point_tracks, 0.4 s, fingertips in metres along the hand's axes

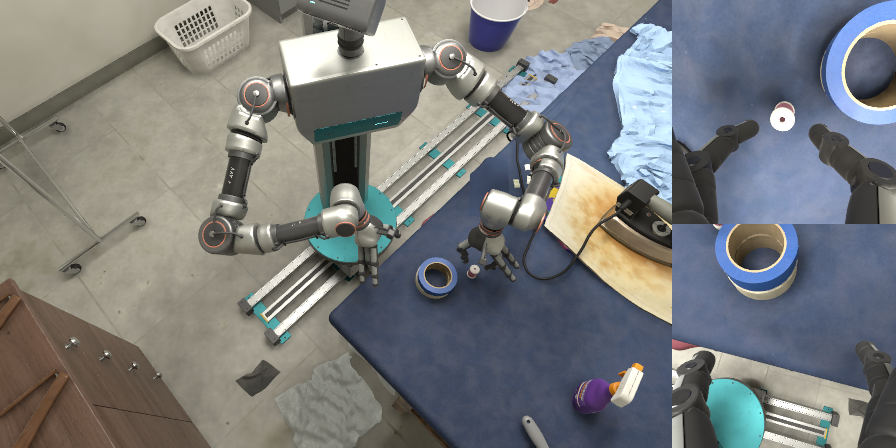R 145 86 1224, 52 61 59, -47 79 -40, 126, tips 0 -73 145, 23 103 129, 0 72 147, -23 103 129. L 404 110 1218, 3 65 76, -91 -30 29, 44, tips 0 32 145, 23 -101 131, 0 -30 147, -23 -103 129. Base. Camera 2006, -4 -47 -88
0: (365.4, 227.7, 1.153)
1: (395.8, 232.9, 1.253)
2: (374.3, 274.3, 1.195)
3 thumb: (0.000, -0.073, 0.145)
4 index: (0.023, 0.103, 0.129)
5 middle: (0.000, 0.072, 0.147)
6 ring: (-0.023, 0.103, 0.129)
10: (486.3, 235.4, 1.127)
11: (464.9, 258.0, 1.227)
12: (487.6, 265.3, 1.209)
13 thumb: (0.000, 0.032, 0.145)
14 index: (0.023, -0.101, 0.131)
15 middle: (0.000, -0.030, 0.147)
16 ring: (-0.023, -0.103, 0.129)
base: (0.000, 0.000, 0.000)

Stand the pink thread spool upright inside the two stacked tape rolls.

0: (365.1, 227.4, 1.151)
1: (395.3, 232.5, 1.253)
2: (373.7, 273.9, 1.194)
4 index: (0.023, 0.103, 0.130)
5 middle: (0.000, 0.071, 0.147)
10: (486.5, 235.5, 1.127)
11: (465.8, 257.6, 1.229)
12: (488.5, 264.5, 1.210)
14 index: (0.023, -0.103, 0.129)
